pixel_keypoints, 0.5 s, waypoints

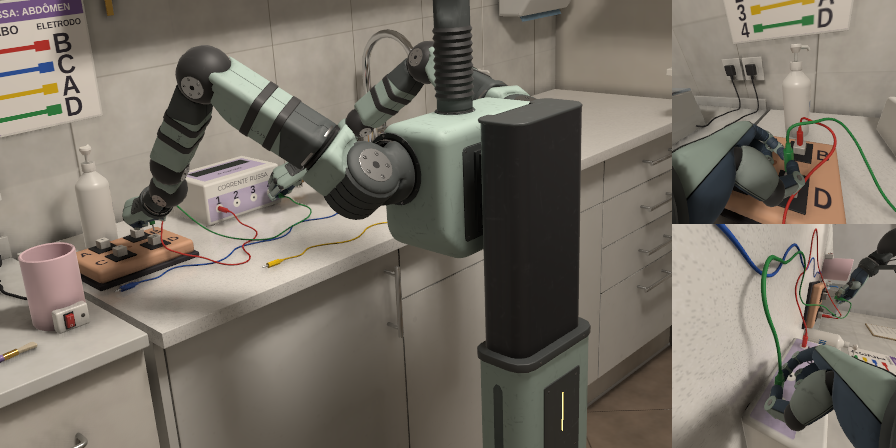R -144 -68 1995, -44 52 73, -72 28 -63, 2, tips 17 28 91, 18 47 92, 6 38 52, -9 37 46. L -380 -5 1704, 13 42 90, 99 3 -15, 2, tips 18 -28 91, 15 -47 91, 6 -38 53, -8 -36 47. Base. Camera 614, -8 -94 -33

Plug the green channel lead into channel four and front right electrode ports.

R460414500442456499437457501t502509496i500491494m500499501r500500500 L298464501319500503312500502t499490495i501508495m500501500r500500500 B501500500
